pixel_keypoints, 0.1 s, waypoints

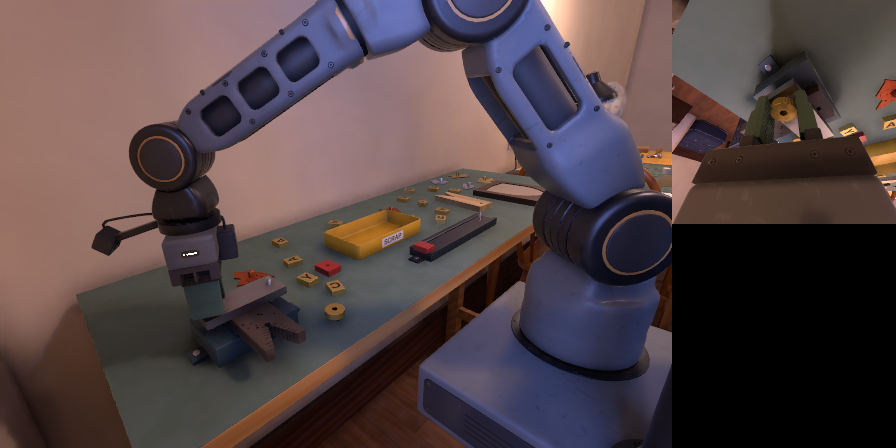R -166 98 452, 6 94 35, -27 -32 91, 29. Base. Camera 316, -5 -94 -35

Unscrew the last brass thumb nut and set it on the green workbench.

R353482500377620520366604479 B500500501
